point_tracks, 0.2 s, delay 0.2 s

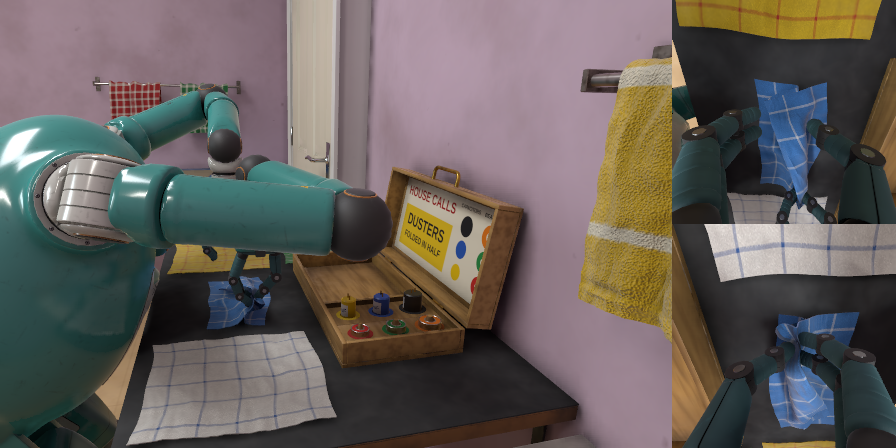R -147 138 897, -2 97 25, -97 5 -25, 0, tips 0 4 144, 12 23 146, -12 19 146. L -240 62 1042, -2 97 25, 97 -4 24, 50, tips 0 34 145, 12 -33 146, -12 -33 146. Base. Camera 413, 2 -97 -25
0: (257.3, 234.6, 0.867)
1: (264.1, 294.0, 0.900)
2: (253.4, 294.9, 0.895)
3: (0.000, 0.004, 0.144)
4: (0.012, 0.023, 0.146)
5: (-0.012, 0.019, 0.146)
10: (225.9, 197.9, 1.012)
11: (243.8, 249.7, 1.050)
12: (211.7, 251.4, 1.034)
13: (0.000, 0.034, 0.145)
14: (0.012, -0.033, 0.146)
15: (-0.012, -0.033, 0.146)
base: (0.000, 0.000, 0.000)

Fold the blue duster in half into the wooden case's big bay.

0: (255.1, 226.6, 0.862)
1: (261.9, 286.6, 0.895)
2: (251.4, 287.5, 0.890)
3: (0.000, 0.005, 0.143)
5: (-0.012, 0.018, 0.145)
10: (225.9, 198.0, 1.012)
11: (243.8, 249.7, 1.050)
12: (211.7, 251.4, 1.034)
13: (0.000, 0.035, 0.146)
base: (0.000, 0.000, 0.001)
